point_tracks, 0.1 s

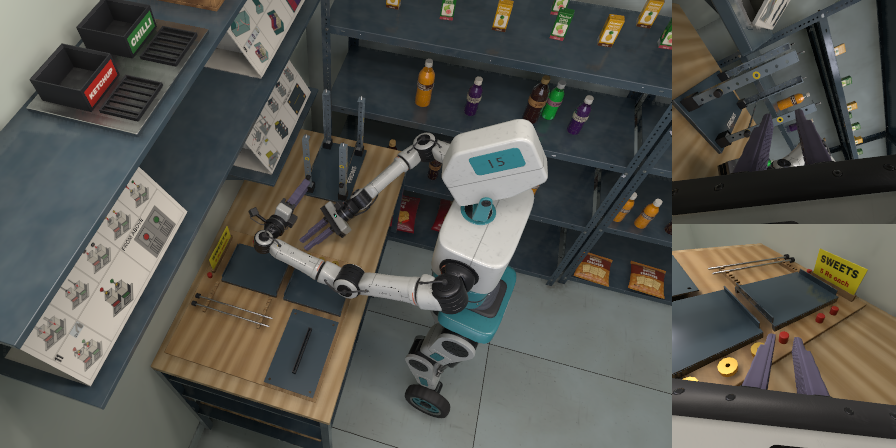R -109 70 1962, -77 61 17, -47 -73 49, 26. L -108 -127 1844, 47 -71 52, 24 -47 -85, 34. Base. Camera 1727, -1 -55 -83
0: (330.3, 222.0, 1.941)
1: (307.7, 247.0, 1.951)
2: (302.1, 237.5, 1.973)
10: (285.3, 210.4, 1.781)
11: (304.9, 181.6, 1.821)
12: (302.0, 189.9, 1.867)
base: (0.000, 0.000, 0.000)

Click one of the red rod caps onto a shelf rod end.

0: (330.4, 222.1, 1.942)
1: (307.8, 247.0, 1.951)
2: (302.1, 237.5, 1.973)
